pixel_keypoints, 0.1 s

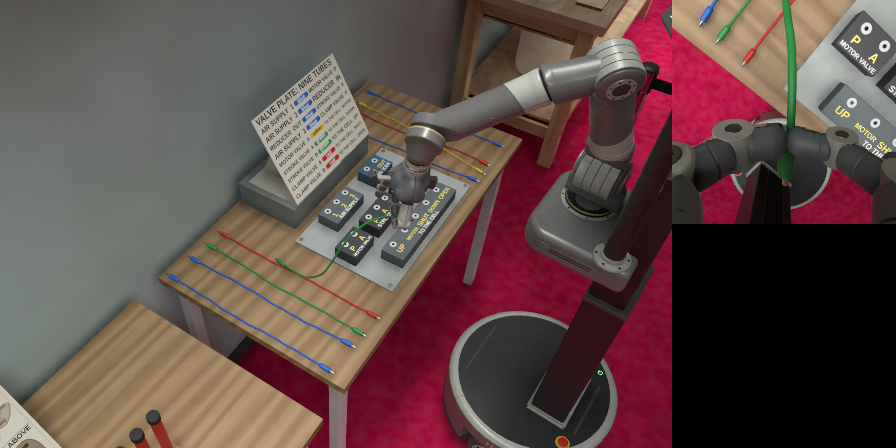R 149 -14 1611, -20 67 72, -5 -74 67, 0, tips 0 -9 158, 30 95 177, 0 12 159, -30 95 176. Base. Camera 2344, 0 -67 -74

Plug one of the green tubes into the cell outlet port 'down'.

R580423534566478530563470529t500518487i500500500m500474483r500500500 B500500500
